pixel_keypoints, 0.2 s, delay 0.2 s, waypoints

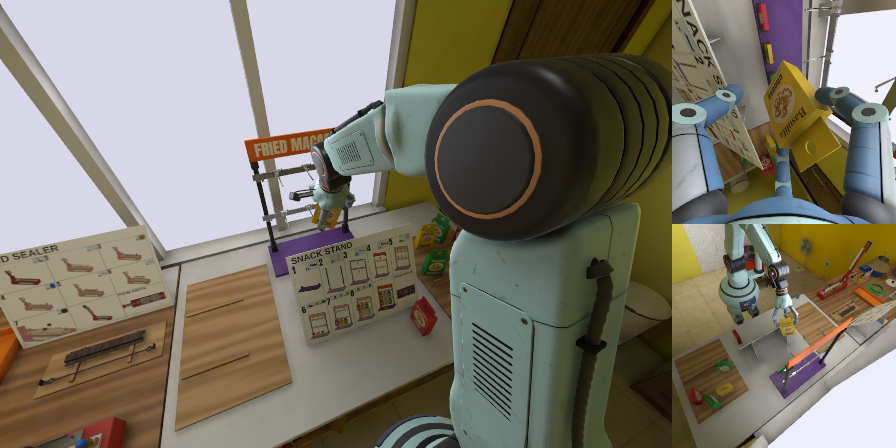R -23 -42 706, -9 35 93, 28 -89 36, 88, tips 0 -58 147, 43 22 147, -44 23 147. Base. Camera 1578, 0 -75 -66

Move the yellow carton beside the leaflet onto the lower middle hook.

R486467666486511647481472633t500500500i491498499m508498499
